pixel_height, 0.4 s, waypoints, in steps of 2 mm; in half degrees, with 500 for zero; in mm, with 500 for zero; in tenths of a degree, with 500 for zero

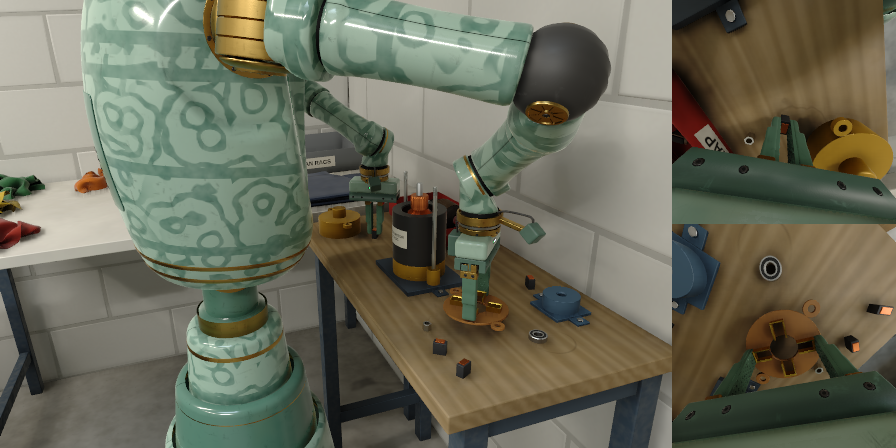R 211 417 757, 1 100 -1, -46 -1 -89, 81. L 73 438 1164, -1 100 -1, -96 -1 29, 11. Base. Camera 1243, -2 34 94, 100 4 0

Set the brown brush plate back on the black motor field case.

R466206486500501500490 L374227402500500500489 B500500500
